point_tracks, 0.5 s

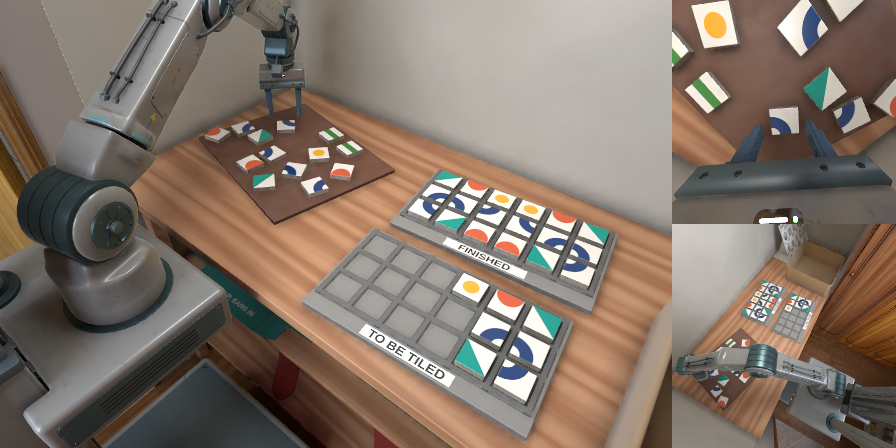R -133 -295 1177, 1 75 66, -100 7 -7, 60. Base. Camera 1456, 0 -74 -67
0: (280.0, 65.3, 1.098)
1: (299.3, 109.5, 1.180)
2: (268.6, 111.1, 1.175)
base: (0.000, 0.000, 0.000)

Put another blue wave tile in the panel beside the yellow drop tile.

0: (280.4, 70.0, 1.108)
1: (299.5, 113.6, 1.190)
2: (269.1, 115.1, 1.185)
